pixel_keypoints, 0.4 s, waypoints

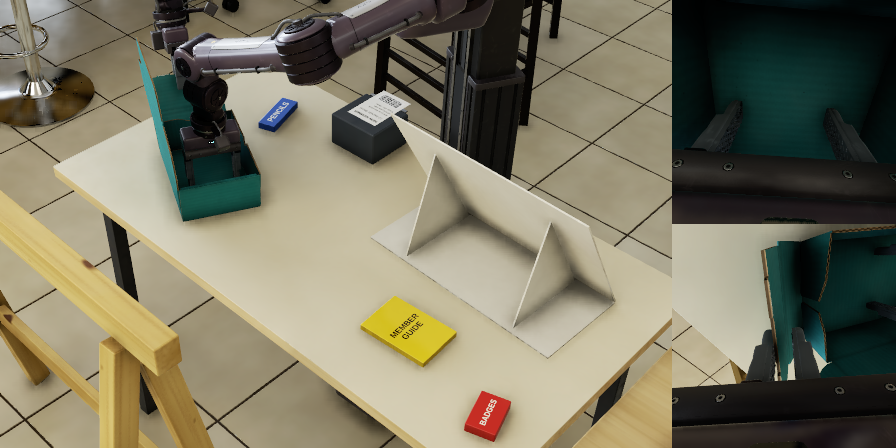R -326 -298 2094, 10 93 37, 29 32 -90, 15. L -246 -92 2007, 0 76 65, -95 20 -24, 80. Base. Camera 1240, 0 -76 -65

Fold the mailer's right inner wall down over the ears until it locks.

R331185519339268521344271500 L374364503356443503401431502 B500500500
